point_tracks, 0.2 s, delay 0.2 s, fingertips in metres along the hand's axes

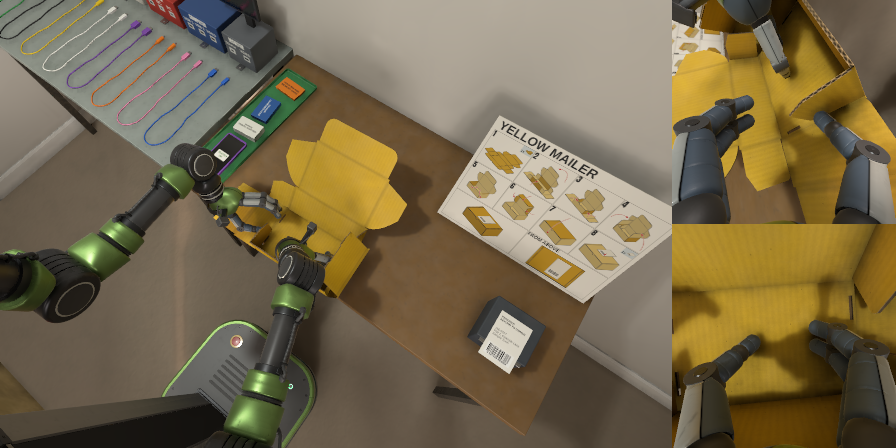R -58 71 981, 31 2 95, 83 48 -29, 54, tips 0 -35 145, 12 35 146, -12 36 147. L -175 -9 966, 80 39 45, -59 57 57, 66, tips 0 42 145, 12 -41 147, -12 -41 147. Base. Camera 1757, -2 -38 -93
0: (293.5, 252.9, 0.867)
1: (301.5, 243.4, 0.991)
2: (324.4, 257.5, 0.970)
3 thumb: (0.000, -0.035, 0.145)
4 index: (0.012, 0.035, 0.146)
5 middle: (-0.012, 0.036, 0.147)
10: (223.1, 200.0, 0.912)
11: (258.8, 228.9, 0.991)
12: (275.3, 209.6, 0.942)
13 thumb: (0.000, 0.042, 0.145)
14 index: (0.012, -0.041, 0.147)
15 middle: (-0.012, -0.041, 0.147)
base: (0.000, 0.000, 0.000)

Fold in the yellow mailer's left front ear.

0: (293.8, 254.3, 0.877)
1: (300.7, 244.7, 1.003)
2: (325.8, 260.2, 0.978)
3 thumb: (0.000, -0.043, 0.147)
5 middle: (-0.012, 0.034, 0.147)
10: (238.3, 208.1, 0.938)
11: (272.1, 243.2, 0.986)
12: (285.9, 225.2, 0.931)
13 thumb: (0.000, 0.040, 0.146)
15 middle: (-0.012, -0.040, 0.147)
